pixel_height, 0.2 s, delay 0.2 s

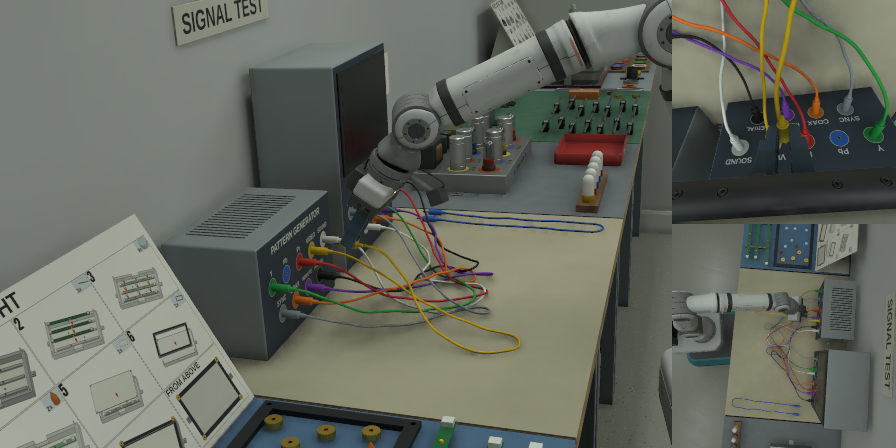R -11 491 1339, -48 86 19, -37 -1 -93, 11. Camera 631, -2 33 94, 100 7 0

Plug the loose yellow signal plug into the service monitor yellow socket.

R364215141501499500489
